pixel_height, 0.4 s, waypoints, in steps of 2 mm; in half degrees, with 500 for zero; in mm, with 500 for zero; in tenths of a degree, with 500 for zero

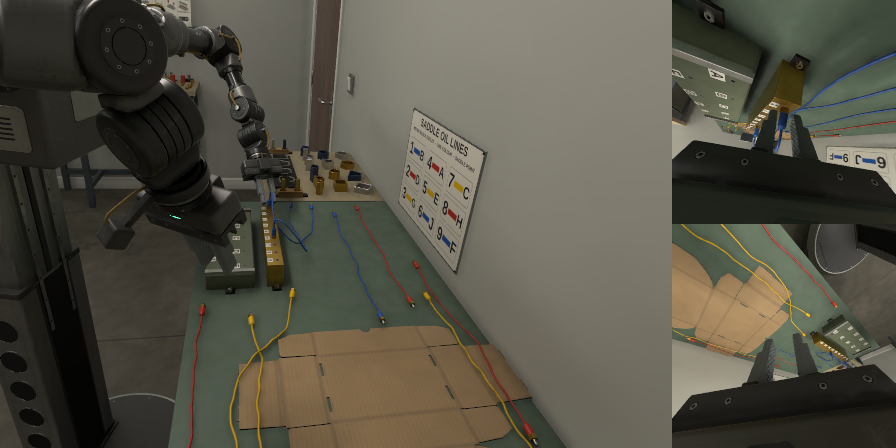R -131 307 491, 17 91 37, -91 0 41, 26. L -152 512 1162, 32 71 -63, 89 0 45, 20. Base. Camera 1496, 4 44 90, 100 -9 0

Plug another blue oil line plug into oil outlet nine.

R216258594 L266187506500500500504 B500500500
